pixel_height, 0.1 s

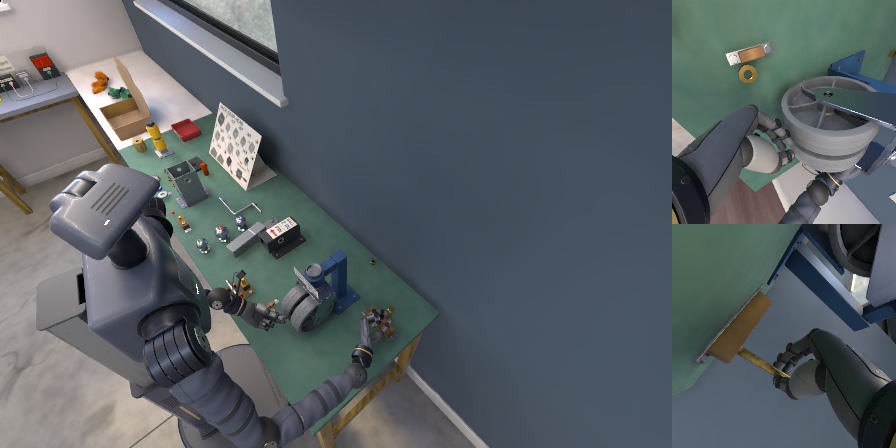R 155 1071 497, 86 0 50, -50 0 86, 6, tips 15 36 124, 24 57 126, 6 57 125, -10 40 61, -21 39 55. L -206 1080 504, 94 0 -34, -9 -97 -24, 3, tips 15 -38 124, 23 -56 126, 6 -56 125, -10 -40 66, -21 -39 60. Base. Camera 1178, -1 76 65, 100 2 0

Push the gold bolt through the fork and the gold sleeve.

R386317110500500500494t502517494i498490497m499493497r500500498l501500499 L281318098500500500501t500500500i500500500m500500500r500500500l500500500
